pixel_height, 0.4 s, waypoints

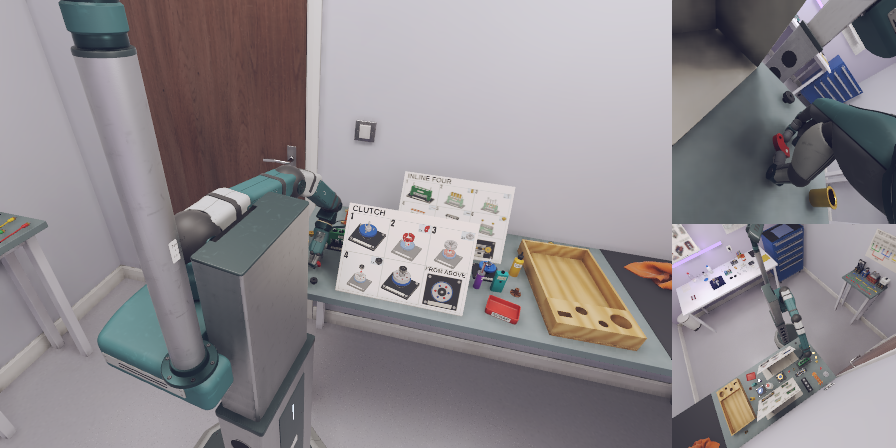R -25 862 1012, -11 99 -3, -35 -7 -93, 10, tips 17 25 106, 18 58 108, 6 43 74. Base. Camera 859, 3 55 83, 100 -6 0

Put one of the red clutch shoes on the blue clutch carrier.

R315265000500500500495t500503499i501494498m500500499 B500500500
